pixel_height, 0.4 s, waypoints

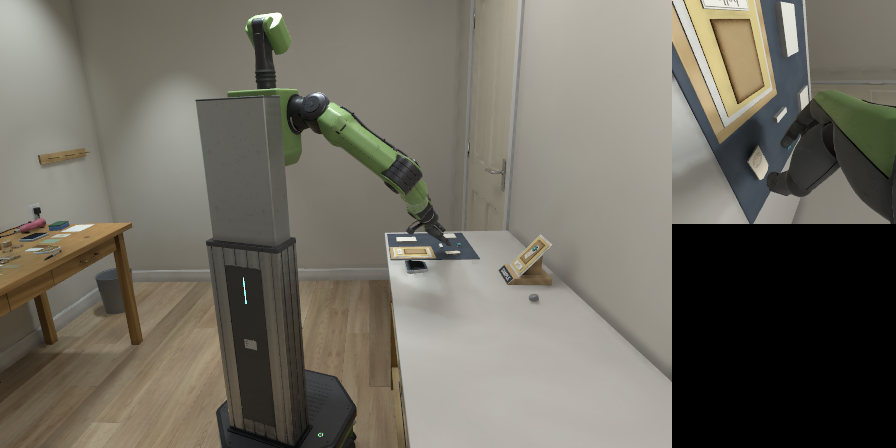R 385 507 1495, 70 71 -2, -10 12 99, 22, tips 15 21 124, 15 71 125, 6 43 74, -10 40 66. Base. Camera 561, -1 27 96, 100 4 0

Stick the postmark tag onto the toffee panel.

R452240053506500498501t500501500i500502500m500500501r500500501 B500500500
